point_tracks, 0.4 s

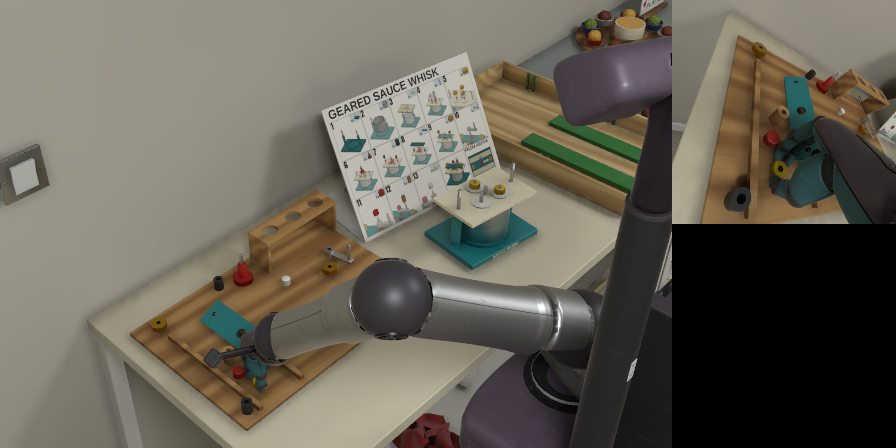R -140 278 1628, 2 79 62, -34 -58 74, 17, tips 15 30 124, 24 62 126, 7 62 125, -10 40 66, -21 39 60. Base. Camera 1248, -1 -79 -62
0: (252.1, 329.9, 1.554)
1: (259.8, 384.8, 1.614)
2: (254.1, 370.2, 1.642)
3: (0.015, 0.030, 0.124)
4: (0.024, 0.062, 0.126)
5: (0.007, 0.062, 0.125)
6: (-0.010, 0.040, 0.066)
7: (-0.021, 0.039, 0.060)
base: (0.000, 0.000, 0.000)

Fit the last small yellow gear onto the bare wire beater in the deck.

0: (252.1, 329.9, 1.554)
1: (258.5, 381.4, 1.620)
2: (255.4, 373.4, 1.636)
3: (0.015, 0.037, 0.123)
4: (0.023, 0.057, 0.125)
5: (0.006, 0.058, 0.125)
7: (-0.021, 0.039, 0.059)
